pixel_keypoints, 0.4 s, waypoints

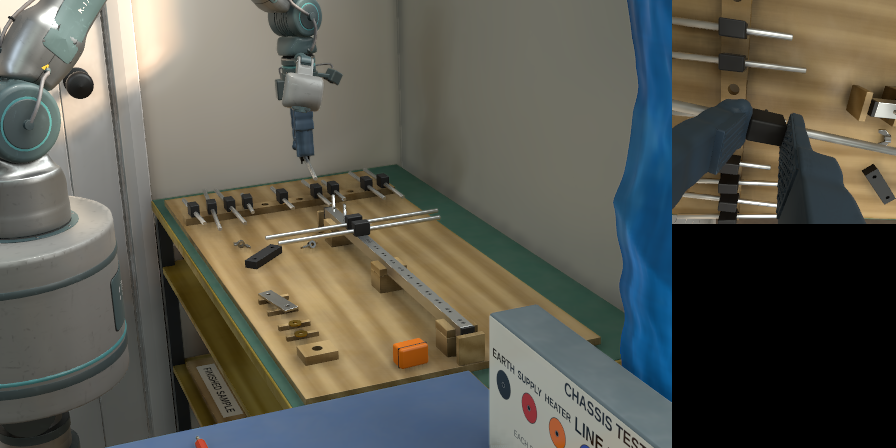R -59 -141 2115, 7 97 25, 17 24 -96, 26. Base. Camera 707, -5 -94 -33

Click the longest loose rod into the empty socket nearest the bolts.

R482309455486405453481411457 B500500500
